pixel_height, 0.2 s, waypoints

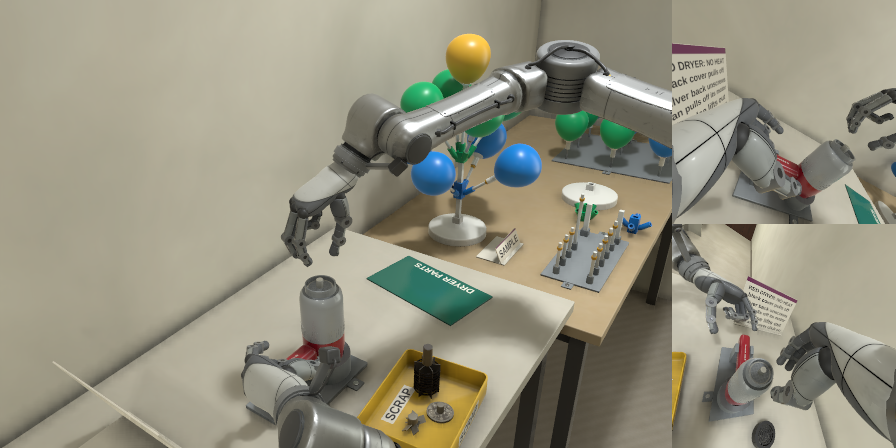R -46 501 858, -3 100 -1, -92 -3 -40, 35, tips 14 25 134, 26 76 136, 7 76 135, -11 44 71. L -88 583 703, 27 34 90, 96 0 -29, 55, tips 11 -2 134, 16 -100 135, 6 -47 80, -11 -44 71. Base. Camera 735, -2 46 89, 100 4 0

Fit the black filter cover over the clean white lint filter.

R320241227500500499519t498489500i500511500m500511500r500500499 L292351152500500500501t500500500i500500500m500500499r500500499 B500500500
